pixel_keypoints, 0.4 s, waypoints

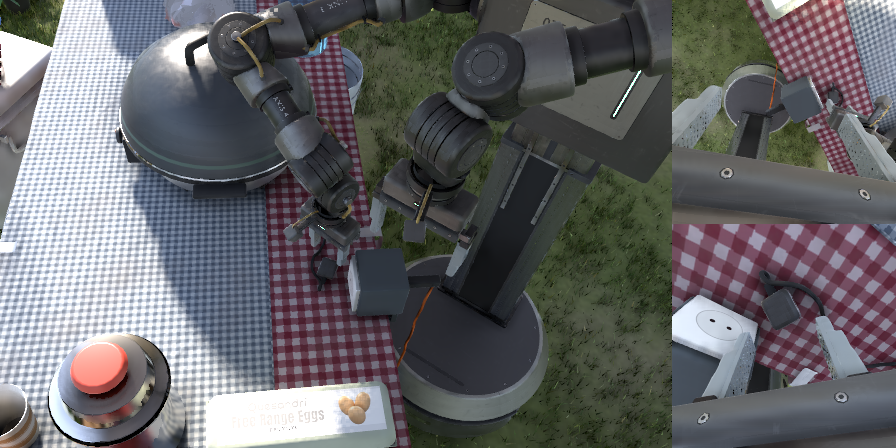R -15 51 1230, -4 57 82, -77 -55 34, 58. L 108 27 842, -7 60 79, -83 -48 29, 110. Camera 1106, 7 -60 -79

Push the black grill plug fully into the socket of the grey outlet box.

R490516541505579538477546539 L594443500
